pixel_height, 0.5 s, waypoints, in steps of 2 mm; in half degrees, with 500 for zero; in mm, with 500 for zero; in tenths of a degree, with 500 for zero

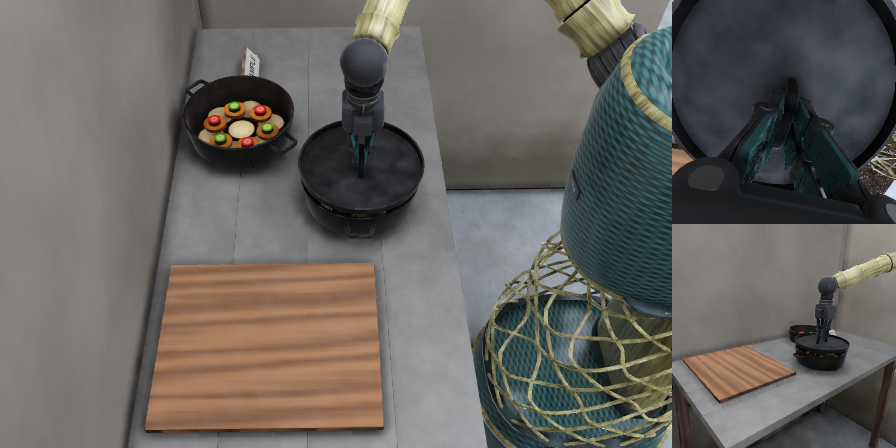R 53 1047 1044, 1 100 0, 100 -1 -1, 12. Base. Camera 1993, 0 78 63, 100 0 0

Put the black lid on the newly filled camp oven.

R360156467500500500488 B500500500
